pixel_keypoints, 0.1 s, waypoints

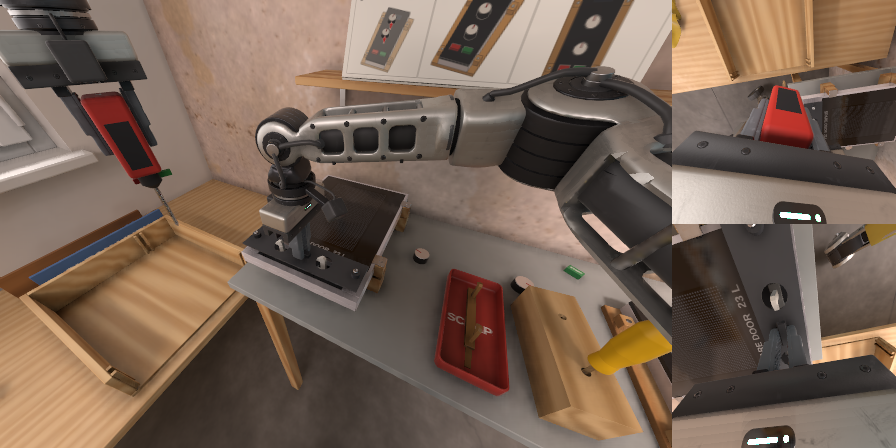R -66 47 425, -1 76 64, -46 57 -68, 11. L -302 -120 325, 0 77 64, 76 -42 50, 42. Base. Head 0 40. Camera 427, 0 -76 -64

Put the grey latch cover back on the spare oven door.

R459465522468537509462547526 L227210497313368490269381506 B500500500 E499498
